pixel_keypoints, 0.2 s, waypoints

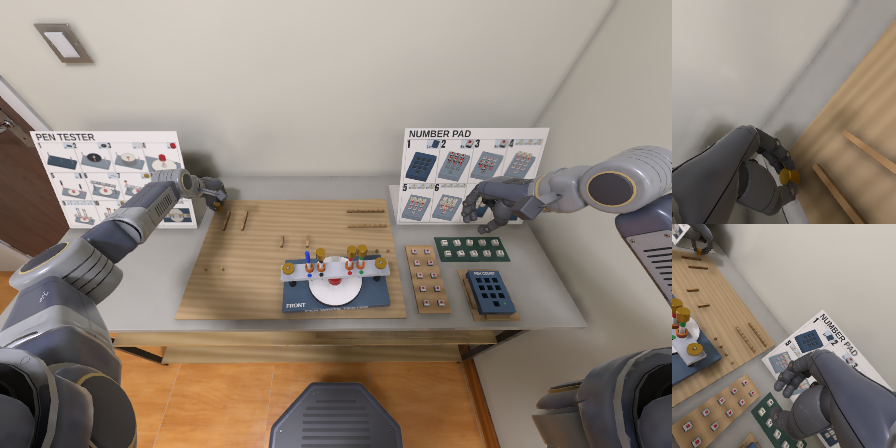R 293 -3 530, 0 62 78, -38 -73 57, 18, tips 15 30 124, 24 64 125, 6 63 126, -10 41 66, -22 39 59. L -400 -65 860, -17 58 79, -18 77 -61, 15, tips 15 -31 124, 24 -60 125, 6 -62 125, -10 -40 61, -21 -40 56. Base. Head 0 52. Camera 676, 0 -62 -79

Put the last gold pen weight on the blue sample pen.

R669431499645504503634489496t500500500i500500500m500499500r500500499l500500499 L373426478380469486383463476t500492498i499502499m500504498r500500498l501500499
